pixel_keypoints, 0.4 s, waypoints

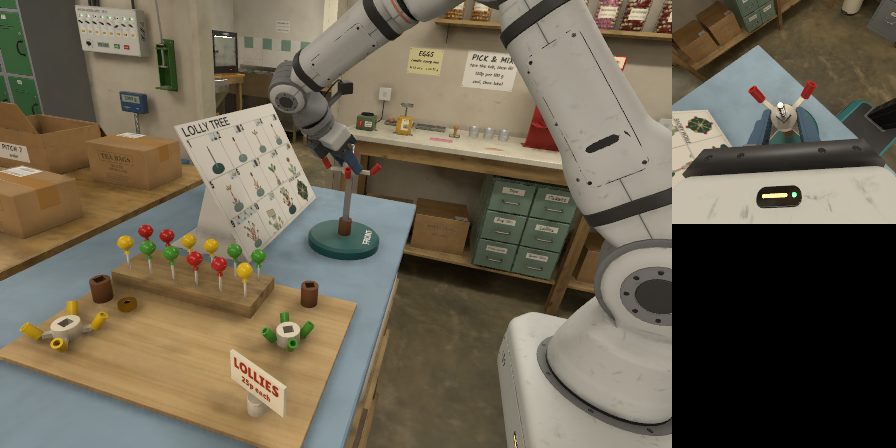R 31 -129 834, 50 51 70, 59 39 -71, 35. Base. Camera 421, 8 -90 -42

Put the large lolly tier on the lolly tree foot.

R483409540508456522513459552 B500500500
